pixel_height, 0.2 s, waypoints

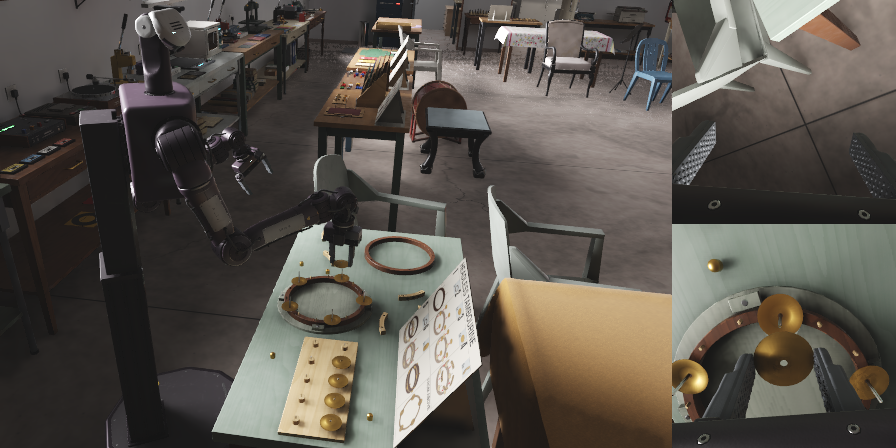R 47 866 1462, 0 100 0, 95 0 -32, 48. L -259 779 1881, 37 88 29, -58 47 -67, 110. Base. Camera 973, 2 45 89, 100 -3 0

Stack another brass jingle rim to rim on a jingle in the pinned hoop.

R341261100500500500490 L259180195 B500500500
